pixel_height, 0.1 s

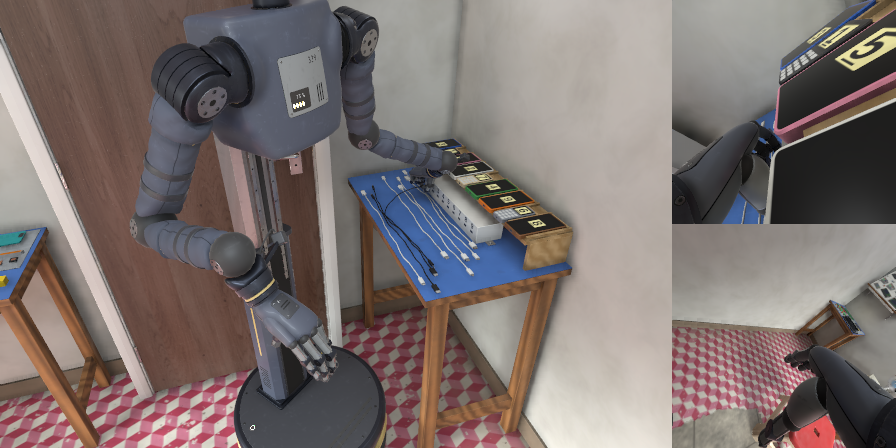R -91 621 547, 0 100 0, 88 0 -48, 96, tips 15 -12 123, 21 106 124, 4 106 125, -13 107 122, -28 104 102. L 276 811 1473, -6 98 20, 45 20 -87, 0, tips 13 -37 104, 19 -58 108, 6 -45 62, -10 -43 56, -22 -42 51. Base. Camera 830, -3 54 84, 100 5 0

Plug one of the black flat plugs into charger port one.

R304351209500500500500t500500500i500500500m500500500r500500500l500500500 L425187020500497499499t510477486i505524481m500500500r500501500l501501500 B500500500
